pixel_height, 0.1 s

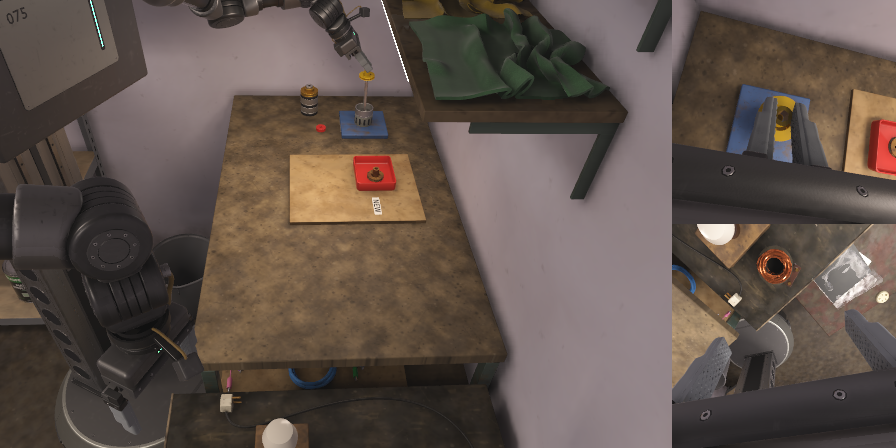R -208 645 365, 0 100 0, -42 0 -91, 110. L 124 717 1477, 62 78 4, 6 0 -100, 15. Base. Camera 929, 3 68 73, 100 -4 0

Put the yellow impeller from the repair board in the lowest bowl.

R161385285 L366066209500500500485 B500500500
